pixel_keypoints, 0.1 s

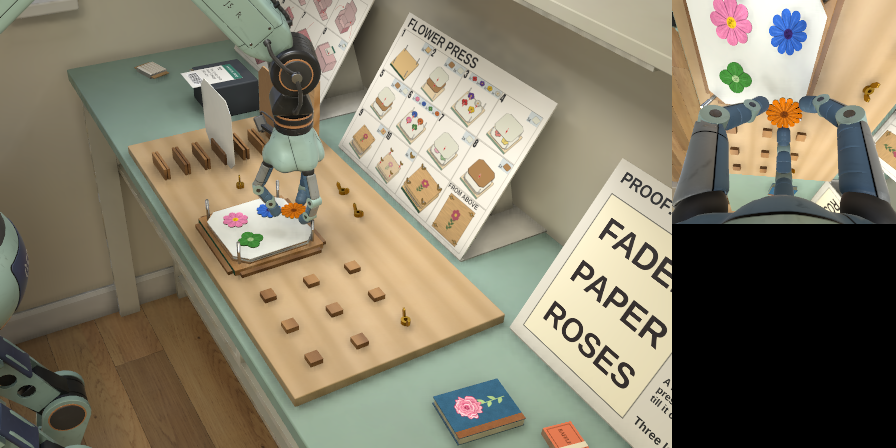R -69 -27 1280, -3 81 59, 99 -6 14, 40, tips 0 -28 147, 25 14 146, -24 14 147. Base. Camera 1632, 3 -81 -59

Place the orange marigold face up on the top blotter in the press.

R448381510435475512462474509t500502499i496498499m504498499 B500500500
